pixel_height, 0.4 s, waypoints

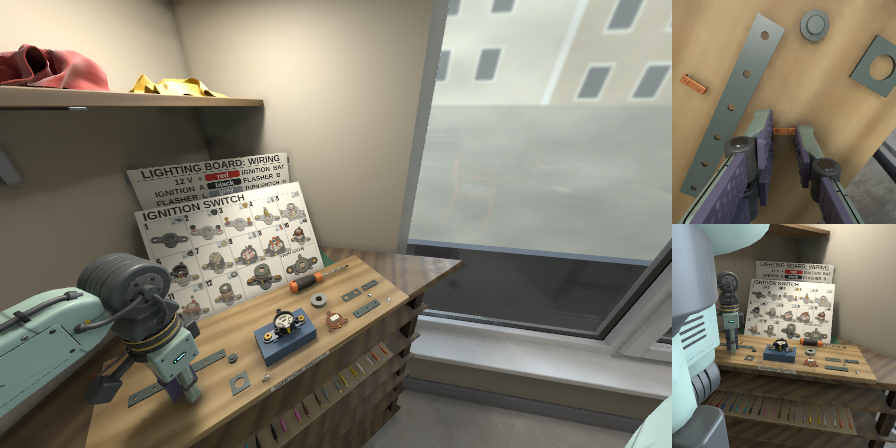R -266 446 218, 0 100 0, 89 0 -46, 17. Base. Camera 483, 0 47 88, 100 0 0

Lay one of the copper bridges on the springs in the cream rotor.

R184382053500500500499 B500500500
